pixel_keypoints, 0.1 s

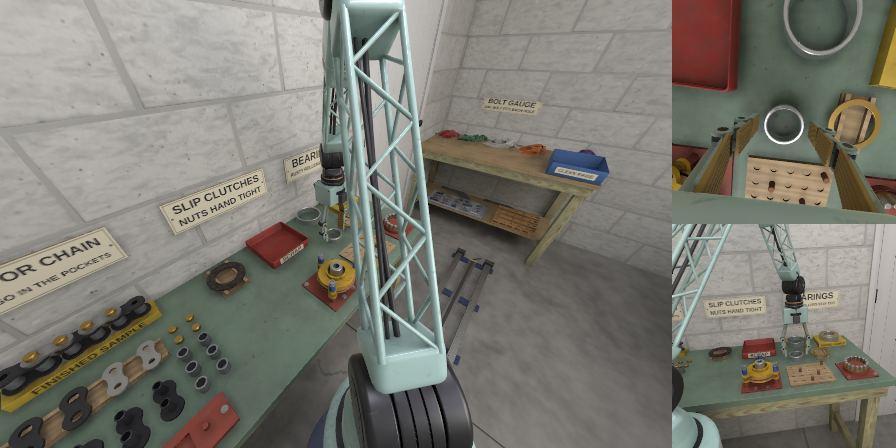R -13 29 989, 0 79 61, 65 -46 61, 97. Base. Camera 670, 0 -79 -61

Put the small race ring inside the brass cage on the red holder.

R496474500489516509502501492 B500500500
